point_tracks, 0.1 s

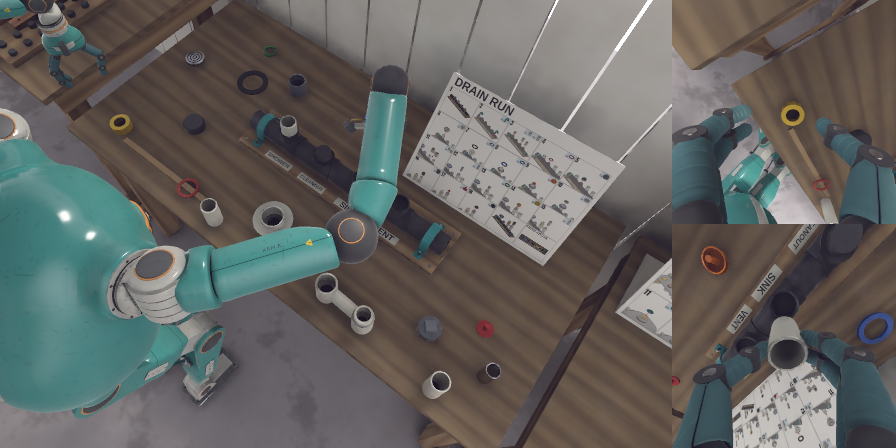R 99 -155 1107, -1 45 89, -11 -89 44, 31, tips 0 -22 144, 12 25 146, -12 26 146. L -647 -385 1243, 0 45 89, 93 -33 17, 71, tips 0 45 145, 12 -44 146, -12 -44 147. Base. Camera 1101, 1 -45 -89
0: (383.1, 122.8, 1.000)
1: (379.7, 165.0, 1.096)
2: (376.3, 146.8, 1.118)
3: (0.000, -0.022, 0.144)
4: (0.012, 0.025, 0.146)
5: (-0.012, 0.026, 0.146)
10: (60.7, 36.9, 1.136)
11: (102.1, 69.2, 1.251)
12: (66.2, 79.0, 1.235)
13: (0.000, 0.045, 0.145)
14: (0.012, -0.044, 0.146)
15: (-0.012, -0.044, 0.147)
base: (0.000, 0.000, 0.000)

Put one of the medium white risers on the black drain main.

0: (382.4, 122.7, 1.000)
1: (378.8, 162.2, 1.099)
2: (376.4, 149.2, 1.115)
3: (0.000, 0.017, 0.122)
4: (0.012, -0.010, 0.130)
5: (-0.012, -0.011, 0.129)
10: (60.5, 36.8, 1.136)
11: (102.1, 69.0, 1.250)
12: (65.9, 78.9, 1.235)
